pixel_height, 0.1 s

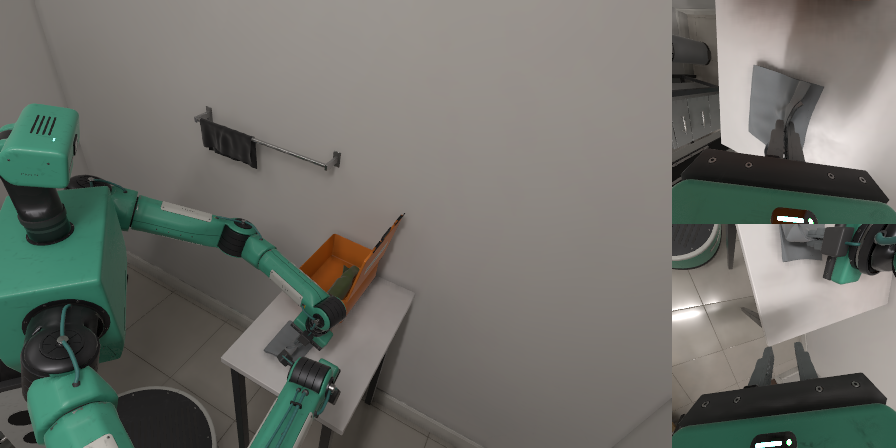R 67 902 500, 21 90 37, 43 -43 80, 31. L -7 1013 719, -35 92 20, 80 40 -45, 3. Base. Camera 1063, 6 61 79, 99 -10 0

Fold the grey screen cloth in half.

R324392160 L301345039503499505501
